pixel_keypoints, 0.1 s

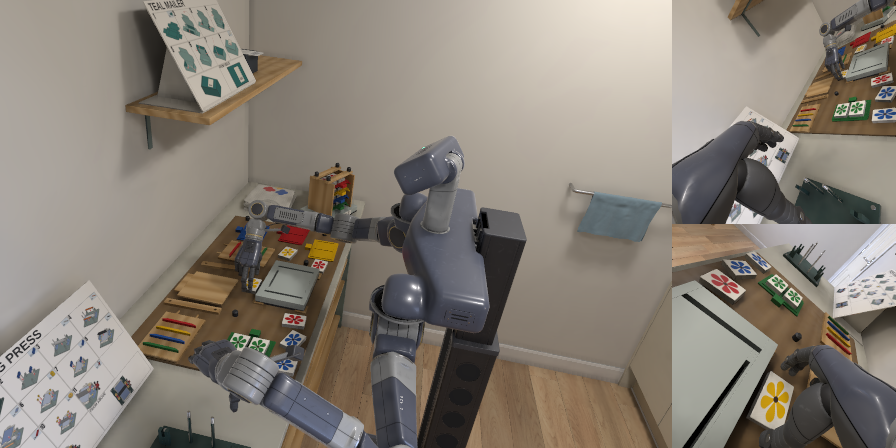R -286 190 1644, -9 87 48, -18 46 -87, 82, tips 15 -1 124, 24 95 125, 7 95 125, -10 40 66, -21 39 60. L -224 308 951, -23 73 65, 51 66 -56, 96, tips 15 12 123, 21 -106 124, 4 -106 125, -13 -107 122, -28 -104 102. Base. Camera 1024, 9 -87 -48

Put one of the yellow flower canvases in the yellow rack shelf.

R416541504420574501411597507t500505500i500495500m500495500r500500500l500500500 L392680500
